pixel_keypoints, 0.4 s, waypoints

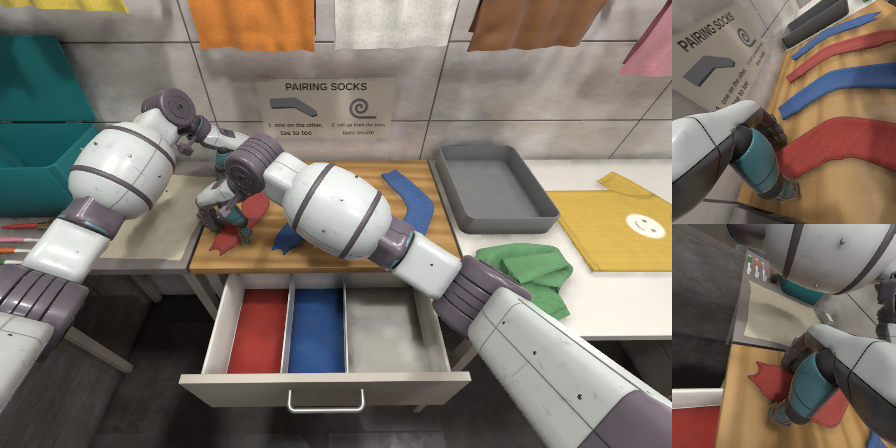R -254 15 722, 0 67 74, -89 -34 31, 72, tips 21 11 153, 30 104 155, 6 104 155. L -255 -131 851, -2 64 77, -87 36 -32, 72, tips 22 -12 153, 30 -104 155, 6 -104 154. Base. Head 0 48. Camera 1408, 0 -67 -74

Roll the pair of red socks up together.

R379453502t500500500i500499500m500499500 L399377502392439500427422503t500500500i500500500m500500500 B499500500 E500499
